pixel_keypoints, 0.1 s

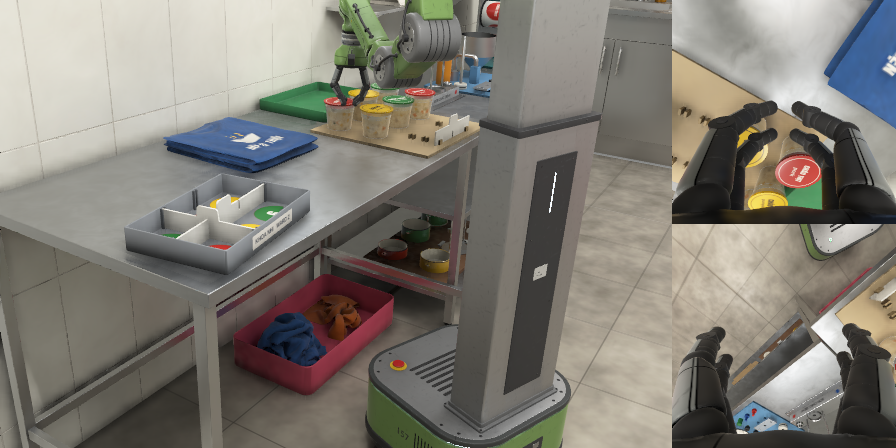R 614 -493 2145, -2 91 40, -98 7 -21, 126, tips 18 -74 147, 18 74 147, -18 74 147, -18 -74 147. L 38 -340 1954, -4 92 40, -100 -6 5, 15, tips 18 16 147, 18 -15 146, -18 -15 147, -18 15 147. Base. Camera 610, 2 -91 -40

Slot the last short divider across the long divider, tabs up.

R708192500i500500500m500500500 L538245513531310514540312513t500500500i500500500m500500500r500500500 B500500500
